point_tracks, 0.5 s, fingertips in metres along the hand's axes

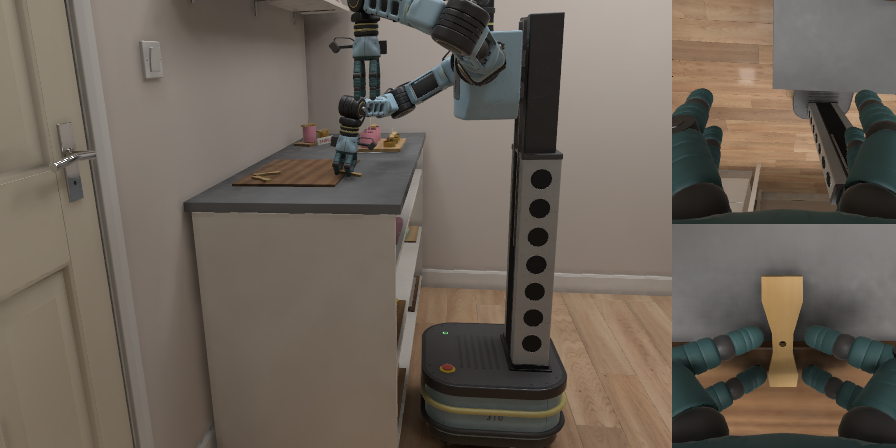R 23 -150 1825, -12 94 31, -21 28 -94, 27, tips 19 -21 109, 19 22 109, -19 22 109, -19 -22 109. L 78 -323 1416, 4 96 27, 15 -27 95, 112, tips 19 66 131, 19 -66 131, -19 -66 131, -19 66 131. Base. Camera 1171, -4 -96 -27
0: (347.2, 138.5, 1.789)
1: (343.7, 174.3, 1.847)
2: (340.9, 177.3, 1.803)
3 thumb: (0.019, -0.021, 0.109)
4 index: (0.019, 0.022, 0.109)
5 middle: (-0.019, 0.022, 0.109)
6 ring: (-0.019, -0.022, 0.109)
10: (365.4, 41.4, 1.383)
11: (369.2, 90.8, 1.479)
12: (363.9, 94.0, 1.354)
13 thumb: (0.019, 0.066, 0.131)
14 index: (0.019, -0.066, 0.131)
15 middle: (-0.019, -0.066, 0.131)
16 ring: (-0.019, 0.066, 0.131)
base: (0.000, 0.000, 0.000)

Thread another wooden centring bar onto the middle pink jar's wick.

0: (346.3, 138.9, 1.790)
1: (342.5, 174.9, 1.845)
2: (340.2, 177.3, 1.809)
3 thumb: (0.019, -0.017, 0.109)
4 index: (0.019, 0.017, 0.109)
5 middle: (-0.019, 0.018, 0.109)
6 ring: (-0.019, -0.017, 0.109)
10: (365.5, 41.4, 1.383)
11: (369.3, 90.8, 1.479)
12: (364.0, 94.0, 1.354)
